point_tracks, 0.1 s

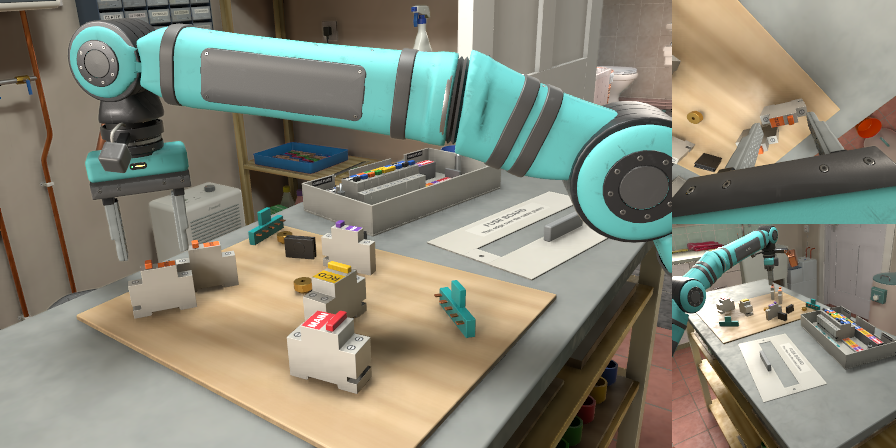R -226 25 748, 6 93 35, -95 16 -26, 61. Base. Camera 377, -6 -93 -35
0: (136.3, 148.4, 0.706)
1: (186.3, 237.6, 0.759)
2: (118.6, 248.4, 0.738)
base: (0.000, 0.000, 0.000)

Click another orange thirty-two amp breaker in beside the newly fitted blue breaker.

0: (137.6, 157.4, 0.709)
1: (187.3, 245.6, 0.762)
2: (119.9, 256.5, 0.741)
